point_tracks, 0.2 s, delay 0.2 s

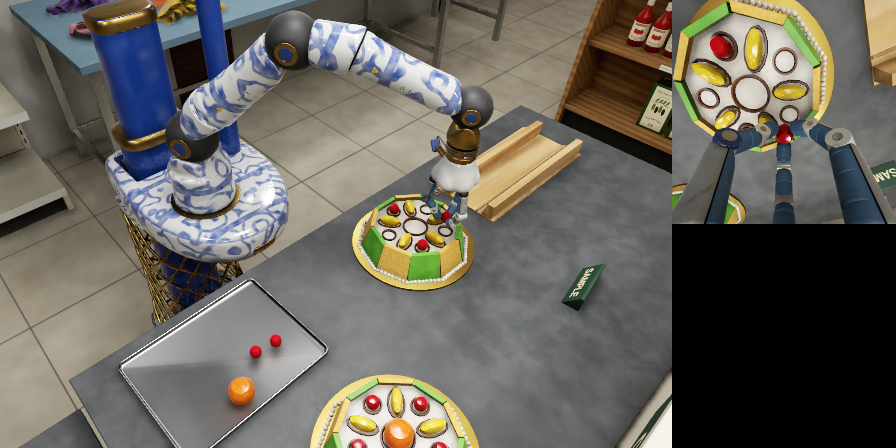R 228 -19 1067, -3 73 69, 98 16 -13, 17, tips 0 -16 147, 15 8 147, -15 8 146. Base. Camera 1675, 1 -73 -69
0: (456.1, 167.3, 0.984)
1: (436.4, 212.5, 1.069)
2: (454.3, 215.2, 1.064)
3: (0.000, -0.016, 0.147)
4: (0.015, 0.008, 0.147)
5: (-0.015, 0.008, 0.146)
base: (0.000, 0.000, 0.000)

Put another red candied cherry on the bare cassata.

0: (457.9, 171.1, 0.999)
1: (442.3, 215.9, 1.083)
2: (452.9, 217.5, 1.080)
3: (0.000, -0.011, 0.145)
4: (0.009, 0.005, 0.144)
5: (-0.011, 0.006, 0.144)
